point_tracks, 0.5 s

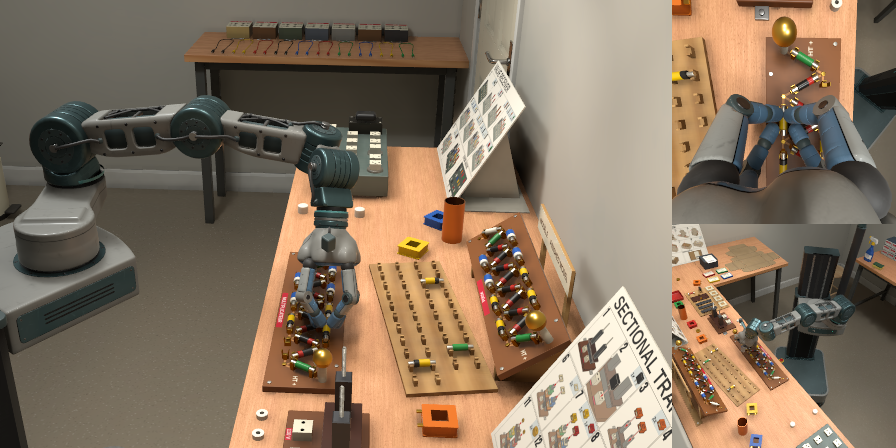R -17 166 1352, -5 100 -2, -69 -2 72, 19, tips 0 -15 153, 13 0 152, 0 23 156, -23 0 156. Base. Camera 794, 1 -90 -44
0: (328.7, 249.5, 1.354)
1: (333.2, 320.3, 1.338)
2: (317.8, 317.9, 1.366)
3: (0.000, -0.015, 0.153)
4: (0.013, 0.000, 0.152)
5: (0.000, 0.023, 0.156)
6: (-0.023, 0.000, 0.156)
base: (0.000, 0.000, 0.000)

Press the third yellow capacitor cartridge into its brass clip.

0: (327.4, 248.3, 1.352)
1: (331.9, 319.0, 1.338)
2: (318.6, 317.0, 1.363)
3: (0.000, -0.014, 0.158)
4: (0.014, 0.000, 0.157)
5: (0.000, 0.014, 0.157)
6: (-0.014, 0.000, 0.158)
